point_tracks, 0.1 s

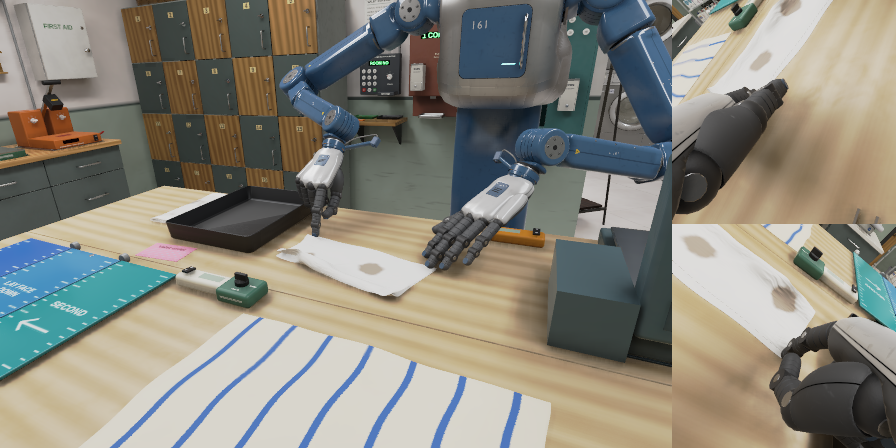R -24 -11 1136, 4 93 37, -52 33 -79, 0, tips 46 111 134, 41 156 172, 8 57 91, -14 54 83, -31 53 77. L 335 76 948, 4 93 37, 91 -18 36, 42, tips 79 -148 105, 38 -204 137, 7 -218 145, -25 -205 138, -57 -174 121. Camera 417, -4 -93 -37
0: (324.5, 177.4, 1.092)
1: (328.4, 217.9, 1.144)
2: (324.5, 220.3, 1.128)
3: (0.046, 0.111, 0.134)
4: (0.041, 0.156, 0.172)
5: (0.008, 0.057, 0.091)
6: (-0.014, 0.054, 0.083)
7: (-0.031, 0.053, 0.077)
10: (483.6, 207.0, 0.904)
11: (489.2, 252.8, 0.959)
12: (468.4, 258.5, 0.937)
13: (0.079, -0.148, 0.105)
14: (0.038, -0.204, 0.137)
15: (0.007, -0.218, 0.145)
16: (-0.025, -0.205, 0.138)
17: (-0.057, -0.174, 0.121)

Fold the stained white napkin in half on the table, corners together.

0: (324.6, 177.9, 1.092)
1: (328.6, 218.3, 1.145)
2: (324.8, 220.6, 1.129)
3: (0.047, 0.111, 0.135)
4: (0.040, 0.154, 0.173)
10: (483.4, 207.2, 0.904)
11: (489.1, 252.9, 0.959)
12: (468.7, 258.7, 0.937)
14: (0.038, -0.203, 0.138)
15: (0.005, -0.216, 0.146)
17: (-0.056, -0.174, 0.121)
